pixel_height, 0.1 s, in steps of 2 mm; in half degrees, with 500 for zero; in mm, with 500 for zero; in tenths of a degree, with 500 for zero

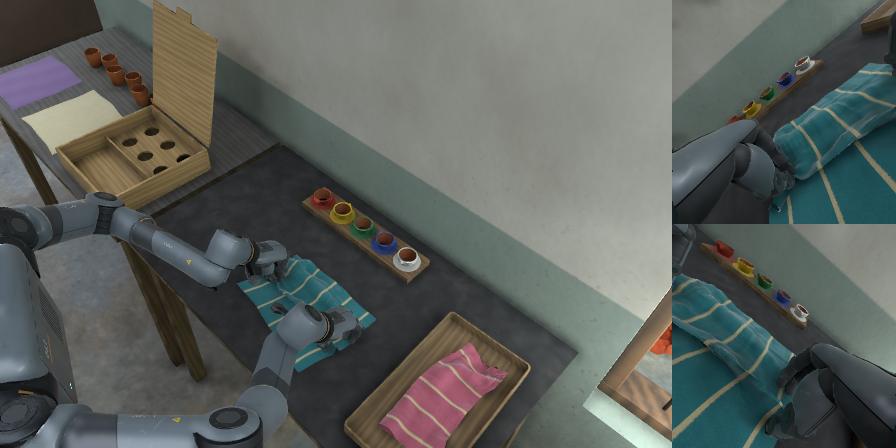R 5 1127 691, 2 100 2, 73 -3 69, 38, tips 16 12 124, 25 67 125, 6 66 125, -15 69 121. L -142 1120 864, 4 100 3, -73 5 -68, 0, tips 15 -37 124, 23 -47 124, 6 -47 124, -13 -47 121. Base. Camera 1945, 0 73 68, 100 0 0

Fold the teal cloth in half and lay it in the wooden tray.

R336336408500500499482t500504500i499494500m500494500r500496500 L277276412t508457476i498523487m500512493r499499500 B500500500
